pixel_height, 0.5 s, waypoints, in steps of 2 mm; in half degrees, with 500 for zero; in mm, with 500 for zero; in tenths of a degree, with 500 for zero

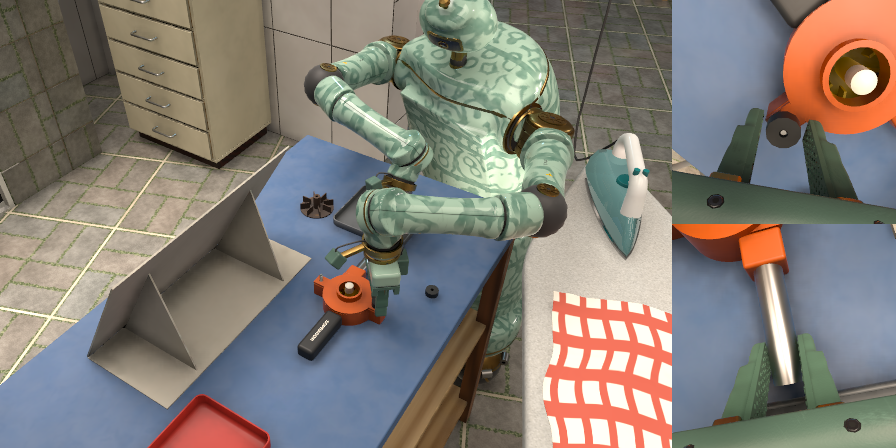R 84 882 937, -30 83 -47, -84 0 54, 24. L 78 852 768, 0 100 -1, -10 1 99, 33. Base. Camera 1722, 0 66 76, 100 0 0

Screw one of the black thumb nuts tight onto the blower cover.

R376248420500501500477 L378300435500495500467 B500500500
